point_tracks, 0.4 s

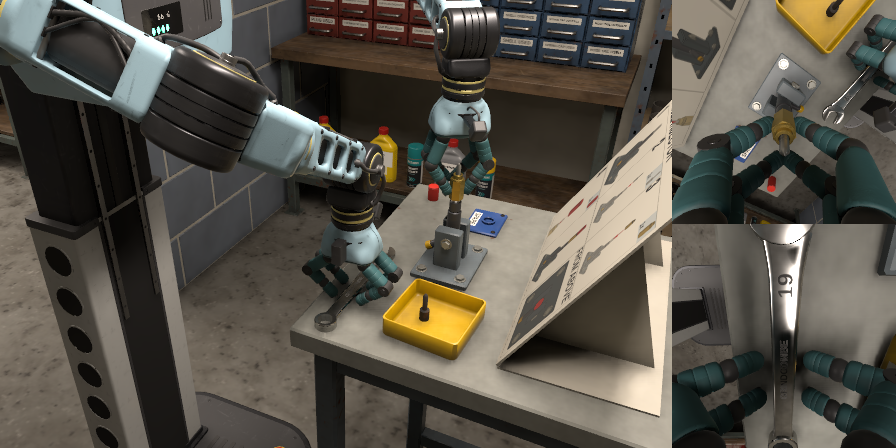R 24 111 958, 1 86 51, 90 22 -39, 30, tips 19 -23 109, 19 23 109, -19 23 109, -19 -23 109. L 178 -66 963, 0 86 51, -99 6 -9, 13, tips 19 15 131, 19 -15 131, -19 -6 128, -19 6 128. Base. Camera 575, -1 -86 -51
0: (351.2, 228.5, 0.897)
1: (336.4, 292.5, 0.968)
2: (366.2, 301.0, 0.949)
3: (0.019, -0.023, 0.109)
4: (0.019, 0.023, 0.109)
5: (-0.019, 0.023, 0.109)
6: (-0.019, -0.023, 0.109)
10: (460.2, 103.8, 0.902)
11: (441.7, 180.2, 0.961)
12: (463.3, 179.0, 0.965)
13: (0.019, 0.015, 0.131)
14: (0.019, -0.015, 0.131)
15: (-0.019, -0.006, 0.128)
16: (-0.019, 0.006, 0.128)
base: (0.000, 0.000, 0.000)

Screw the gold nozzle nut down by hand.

0: (351.1, 228.6, 0.897)
1: (336.2, 292.5, 0.968)
2: (366.1, 301.1, 0.949)
3: (0.019, -0.023, 0.110)
10: (469.8, 104.3, 0.899)
11: (455.8, 178.7, 0.965)
12: (467.8, 182.2, 0.955)
13: (0.019, 0.002, 0.126)
14: (0.018, 0.003, 0.123)
15: (-0.019, 0.001, 0.124)
16: (-0.019, -0.001, 0.124)
